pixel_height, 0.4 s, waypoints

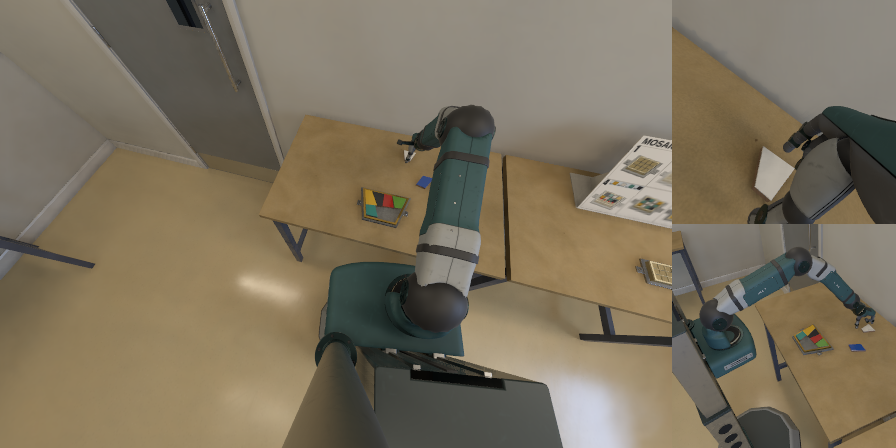R 335 802 716, -7 100 4, 35 -1 94, 50, tips 15 3 124, 15 92 126, 6 44 74. Base. Head 5 66. Camera 849, 0 91 41, 100 0 0

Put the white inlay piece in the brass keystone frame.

R410150044500500500501t500499500i500500500m500500500 B500500500
